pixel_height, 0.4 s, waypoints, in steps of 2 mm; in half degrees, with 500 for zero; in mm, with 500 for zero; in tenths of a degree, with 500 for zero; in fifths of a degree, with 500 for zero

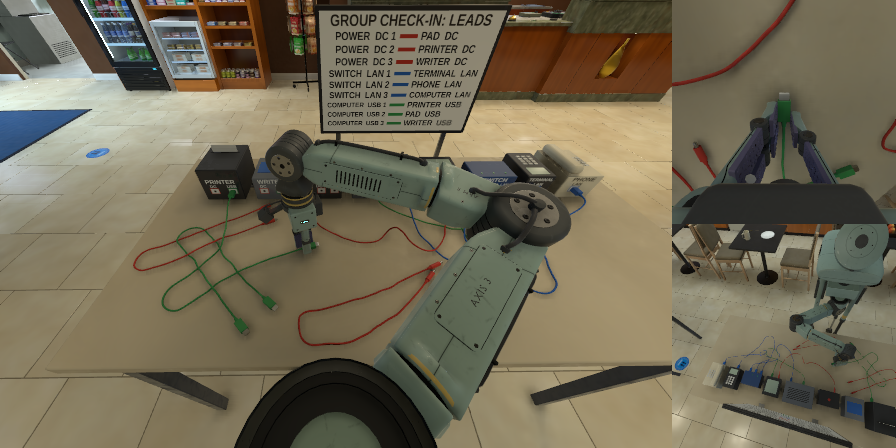R -76 464 380, 1 100 1, 35 0 -94, 15. Base. Head 0 46. Camera 1294, 0 72 70, 100 0 0

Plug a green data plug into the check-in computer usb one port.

R322218443501459498485 B500500500 E501500
